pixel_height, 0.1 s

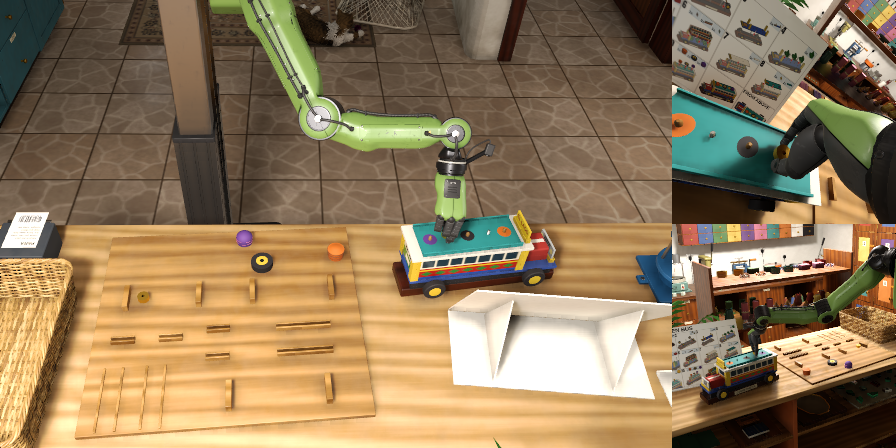R 294 1006 968, -1 100 5, -6 5 -100, 13, tips 16 28 125, 15 66 126, 6 45 69, -10 42 61. Base. Camera 1172, 3 72 70, 100 -4 0

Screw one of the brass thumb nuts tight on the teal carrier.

R447230166500500500504t494498500i504502500m500500500r500500500 B500500500
